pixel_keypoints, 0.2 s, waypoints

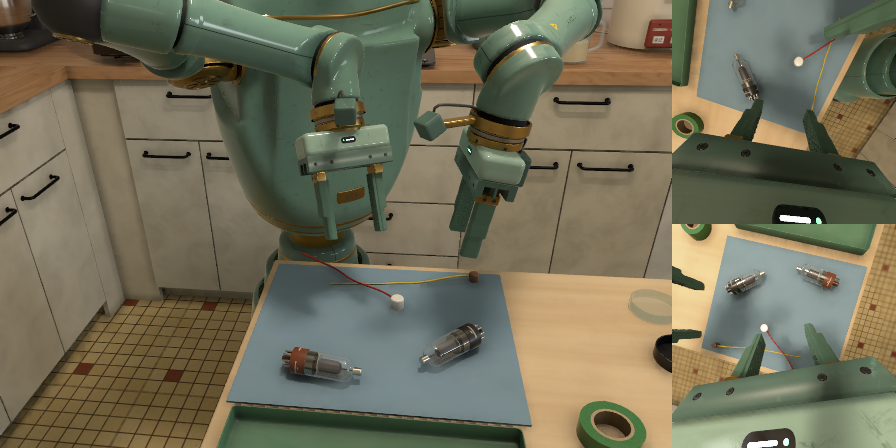R 25 2 736, 16 99 4, -94 16 -30, 56. L 159 12 716, -17 88 44, -1 -45 89, 57. Camera 484, -2 -87 -49

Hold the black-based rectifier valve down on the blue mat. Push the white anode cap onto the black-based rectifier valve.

R527393537570520517516535521 L665423470620541463649588463
